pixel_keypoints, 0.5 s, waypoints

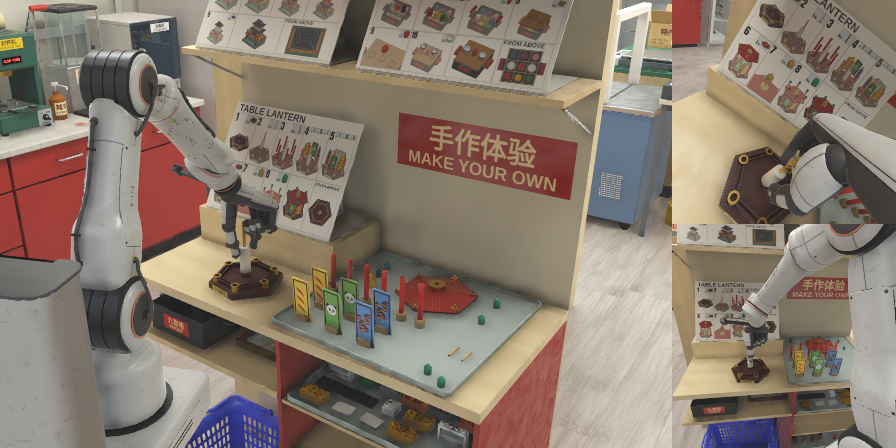R -219 52 1721, -4 91 40, 57 -31 76, 23, tips 21 36 177, 21 98 178, 9 61 105, -14 57 94, -30 56 84. Base. Camera 831, 0 -92 -39

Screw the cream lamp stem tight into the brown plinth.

R409460502408534501409525501t500500500i500499499m500500500r500500500l500500500 B500500500
